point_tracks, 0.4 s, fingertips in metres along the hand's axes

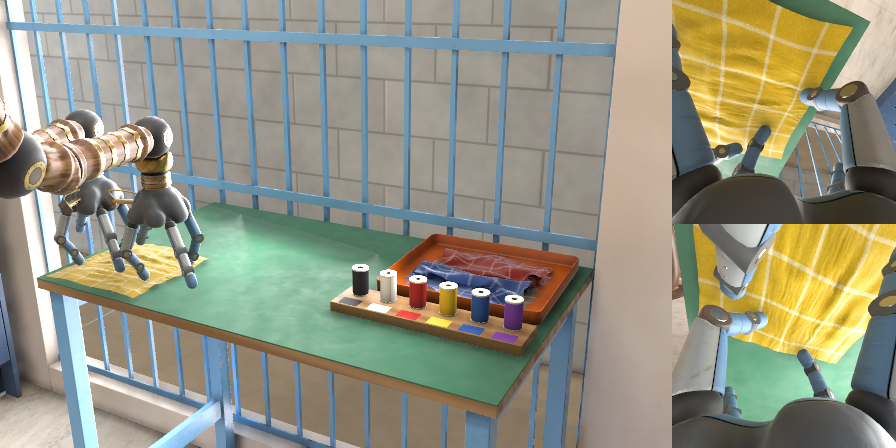R -361 92 1636, 2 94 34, 84 -20 51, 70, tips 0 -45 179, 146 0 158, 0 44 179, -146 0 157. L -526 65 1723, 2 94 34, -84 20 -51, 69, tips 0 44 178, 146 0 157, 0 -44 179, -146 0 157. Base. Camera 618, -2 -94 -33
0: (158.6, 212.7, 1.596)
1: (144.0, 271.3, 1.613)
2: (184.2, 261.5, 1.659)
3 thumb: (0.000, -0.045, 0.179)
4 index: (0.146, 0.000, 0.158)
5 middle: (0.000, 0.044, 0.179)
6 ring: (-0.146, 0.000, 0.157)
10: (92.0, 201.0, 1.682)
11: (78.8, 256.7, 1.700)
12: (118.3, 247.9, 1.745)
13 thumb: (0.000, 0.044, 0.178)
14 index: (0.146, 0.000, 0.157)
15 middle: (0.000, -0.044, 0.179)
16 ring: (-0.146, 0.000, 0.157)
base: (0.000, 0.000, 0.000)

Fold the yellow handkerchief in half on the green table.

0: (158.4, 215.0, 1.597)
1: (151.6, 271.8, 1.624)
2: (177.5, 265.2, 1.653)
3 thumb: (0.000, -0.036, 0.176)
4 index: (0.141, 0.000, 0.162)
5 middle: (0.000, 0.032, 0.174)
6 ring: (-0.142, 0.000, 0.161)
10: (92.3, 202.1, 1.683)
11: (80.4, 257.4, 1.702)
12: (117.7, 249.0, 1.745)
13 thumb: (0.000, 0.043, 0.179)
14 index: (0.145, 0.000, 0.159)
15 middle: (0.000, -0.043, 0.179)
16 ring: (-0.145, 0.000, 0.159)
